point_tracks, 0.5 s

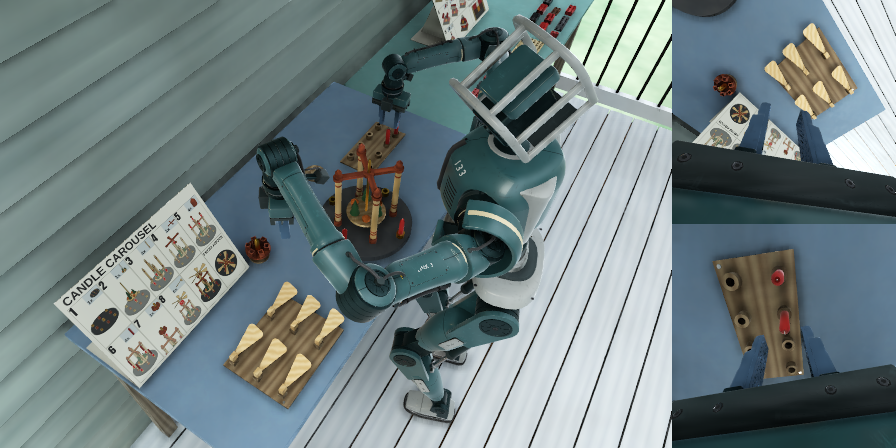R 173 -333 1720, 0 62 78, 89 36 -29, 40. L -110 5 1142, 0 62 78, 5 78 -62, 32. Base. Camera 1249, 0 -62 -78
0: (391.0, 90.9, 1.627)
1: (379.7, 118.3, 1.729)
2: (396.5, 123.8, 1.712)
10: (279.8, 187.7, 1.048)
11: (284.2, 234.6, 1.126)
12: (284.5, 216.0, 1.158)
base: (0.000, 0.000, 0.000)

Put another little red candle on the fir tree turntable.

0: (390.4, 97.6, 1.645)
1: (379.2, 124.4, 1.747)
2: (395.9, 129.9, 1.730)
10: (279.8, 187.7, 1.048)
11: (284.3, 234.7, 1.126)
12: (284.5, 216.1, 1.158)
